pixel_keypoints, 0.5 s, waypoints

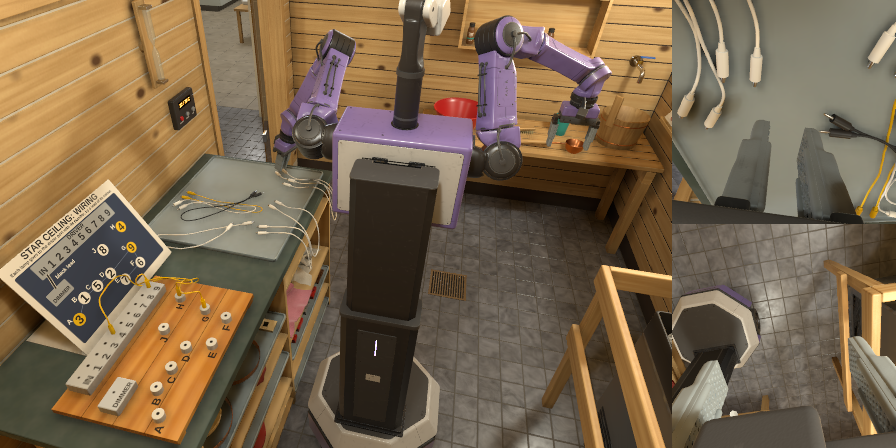R 700 -244 1389, -1 79 62, 97 15 -18, 94. L -208 -223 1743, -28 69 66, -49 49 -72, 23. Base. Camera 1023, 1 -79 -62

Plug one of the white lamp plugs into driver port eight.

R742322500 L457383525449424526455416525 B500500500
